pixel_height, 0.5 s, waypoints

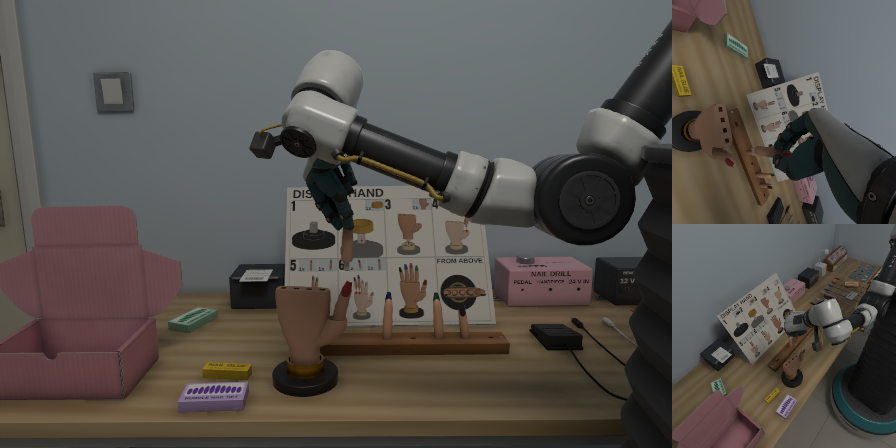R 8 135 752, 37 91 18, -43 0 90, 7, tips 16 33 124, 23 53 125, 6 58 126, -9 40 64, -22 39 57. Base. Camera 387, 0 18 98, 100 2 0

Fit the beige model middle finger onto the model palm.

R308230240500504501497t500502500i500500500m500498499r500500500l500500500 B500500500
